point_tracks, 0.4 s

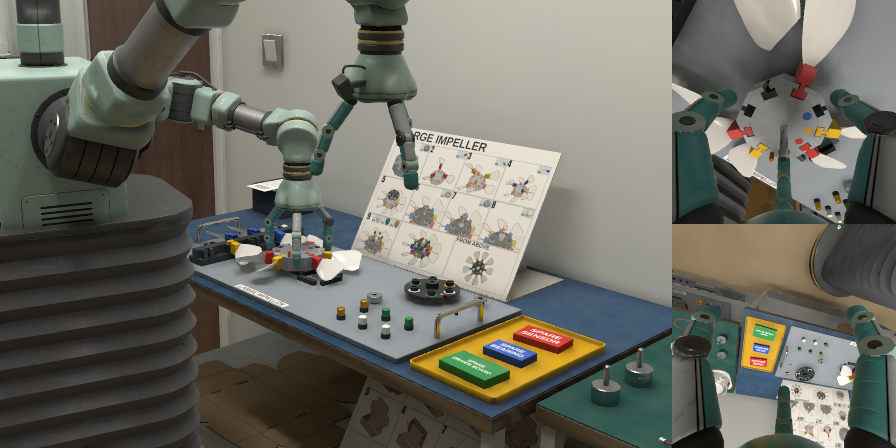R 57 -76 1166, 0 96 27, -45 -25 86, 142, tips 0 -82 147, 71 41 147, -71 41 147. L -76 52 1779, -1 96 27, 87 -13 48, 114, tips 0 65 147, 57 -33 146, -56 -32 147. Base. Camera 584, 0 -96 -27
0: (379.2, 74.5, 1.134)
1: (409.6, 178.0, 1.097)
2: (349.2, 154.8, 1.236)
3: (0.000, -0.082, 0.147)
4: (0.071, 0.041, 0.147)
5: (-0.071, 0.041, 0.147)
10: (297.2, 191.1, 1.746)
11: (326.5, 244.1, 1.810)
12: (267.5, 253.6, 1.747)
13: (0.000, 0.065, 0.147)
14: (0.057, -0.033, 0.146)
15: (-0.056, -0.032, 0.147)
base: (0.000, 0.000, 0.000)

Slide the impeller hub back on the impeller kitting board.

0: (379.0, 74.5, 1.133)
1: (409.5, 178.0, 1.097)
2: (349.1, 154.7, 1.236)
10: (296.8, 193.8, 1.747)
11: (326.4, 246.7, 1.811)
12: (267.0, 256.4, 1.747)
13: (0.000, 0.064, 0.146)
14: (0.056, -0.033, 0.146)
15: (-0.056, -0.033, 0.147)
